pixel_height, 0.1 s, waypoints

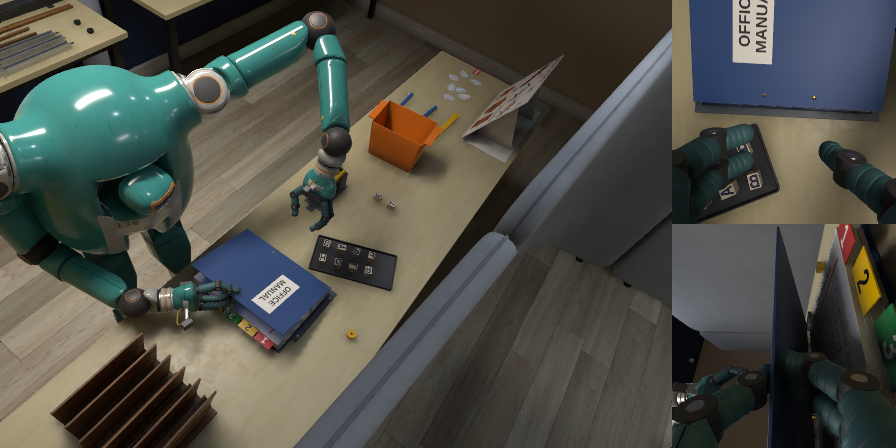R -97 1065 581, 98 -1 19, 2 100 -5, 0, tips 0 -10 145, 12 3 145, -12 6 145. L 68 978 772, -21 93 -30, -81 0 58, 50, tips 0 36 145, 12 -31 146, -12 -31 146. Base. Camera 1152, 12 78 61, 99 -15 0

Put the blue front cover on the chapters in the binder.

R234292090499501513500t500499500i500501500m500501500 L311227174507479504492t500496501i500504501m500504501 B499500500
